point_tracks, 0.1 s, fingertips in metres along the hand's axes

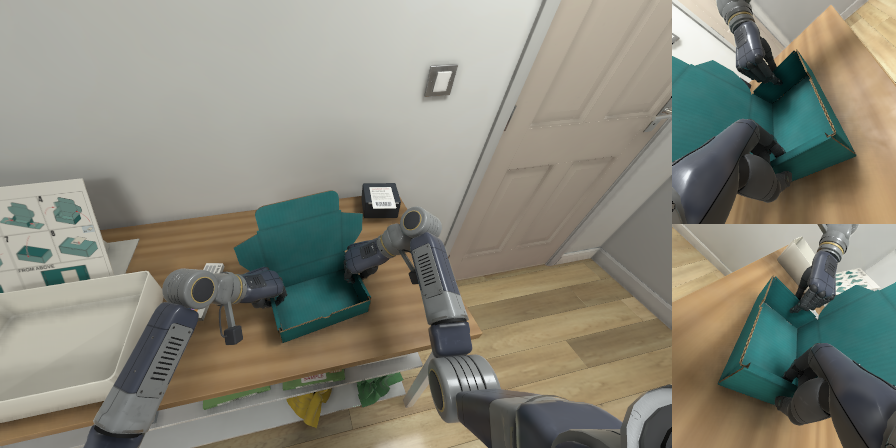R 54 146 730, -9 61 79, -99 5 -15, 0, tips 11 38 124, 17 56 123, 7 45 63, -10 43 56, -22 41 51. L -155 196 680, -3 59 81, -84 43 -34, 0, tips 10 -39 123, 17 -57 123, 7 -45 63, -10 -43 56, -22 -42 51. Base. Camera 657, 0 -72 -69
0: (363.0, 254.9, 0.636)
1: (359.0, 278.0, 0.732)
2: (351.7, 278.6, 0.729)
3 thumb: (0.011, 0.038, 0.124)
4 index: (0.017, 0.056, 0.123)
5 middle: (0.007, 0.045, 0.063)
6 ring: (-0.010, 0.043, 0.056)
7 little: (-0.022, 0.041, 0.051)
10: (263.0, 282.2, 0.583)
11: (268.3, 304.7, 0.676)
12: (275.7, 300.5, 0.683)
13 thumb: (0.010, -0.039, 0.123)
14 index: (0.017, -0.057, 0.123)
15 middle: (0.007, -0.045, 0.063)
16 ring: (-0.010, -0.043, 0.056)
17 little: (-0.022, -0.042, 0.051)
base: (0.000, 0.000, 0.000)

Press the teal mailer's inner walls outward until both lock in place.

0: (362.7, 256.8, 0.633)
1: (359.4, 279.9, 0.729)
2: (351.9, 280.1, 0.727)
3 thumb: (0.017, 0.058, 0.116)
4 index: (0.018, 0.045, 0.119)
6 ring: (-0.011, 0.042, 0.056)
7 little: (-0.021, 0.041, 0.051)
10: (264.3, 277.6, 0.594)
11: (269.6, 300.4, 0.688)
12: (277.1, 296.7, 0.694)
13 thumb: (0.017, -0.057, 0.117)
14 index: (0.018, -0.044, 0.119)
15 middle: (0.006, -0.044, 0.063)
16 ring: (-0.010, -0.042, 0.056)
